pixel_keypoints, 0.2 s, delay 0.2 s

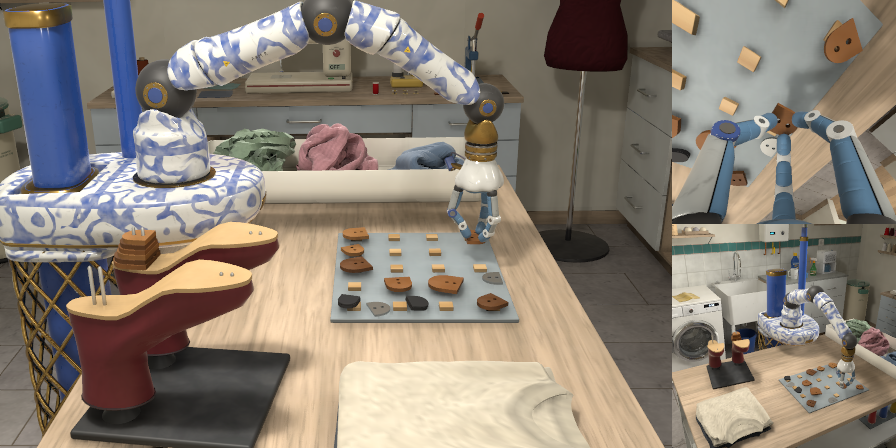R 274 14 1531, 1 93 36, 100 -1 -1, 22, tips 0 -18 147, 17 10 147, -17 10 147. Base. Camera 637, -2 -93 -36

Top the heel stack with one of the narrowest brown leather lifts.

R613380465603471469616473464t500513494i481489489m518490490
